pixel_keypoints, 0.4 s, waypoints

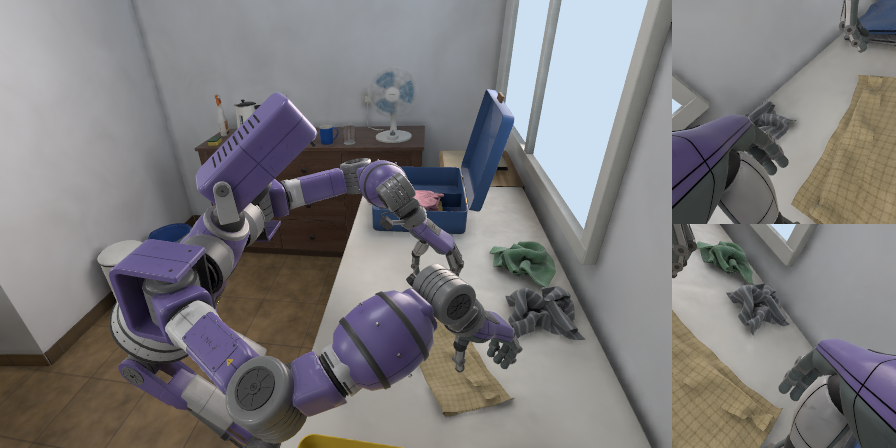R 257 245 703, 4 87 49, 94 -20 28, 57, tips 15 11 125, 21 83 126, 4 83 125, -13 84 122. L 233 119 928, 4 86 50, -93 -16 34, 63, tips 15 -8 124, 21 -86 125, 4 -86 125, -13 -86 122. Base. Camera 690, -7 -87 -49

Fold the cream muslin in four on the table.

R649634528620716527658698524t500500500i500500500m500500500r500500500 L600525504576585498615590510t500501500i500500500m500500500r500500500 B500500500
